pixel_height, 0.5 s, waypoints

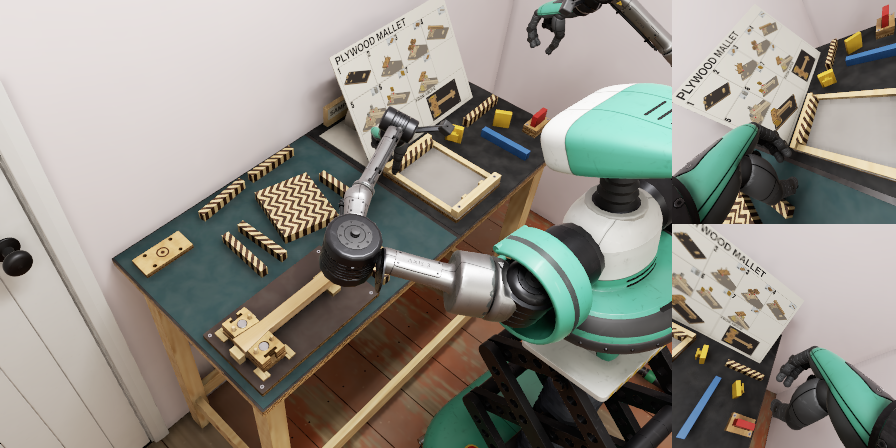R 493 858 1328, 0 100 0, -60 0 80, 25, tips 15 27 124, 23 67 125, 7 67 126, -10 40 66, -22 40 59. L 132 1004 1076, -1 100 -2, 3 -1 -100, 29, tips 15 -25 125, 23 -68 125, 6 -68 126, -10 -41 66, -21 -39 59. Base. Camera 1116, 0 75 66, 100 0 0

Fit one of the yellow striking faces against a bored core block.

R541045257500500500499t500500500i500500500m500500500r500500500l500500500 L437121112501530500501t499501500i500500500m500500500r500500500l500500499 B500500500
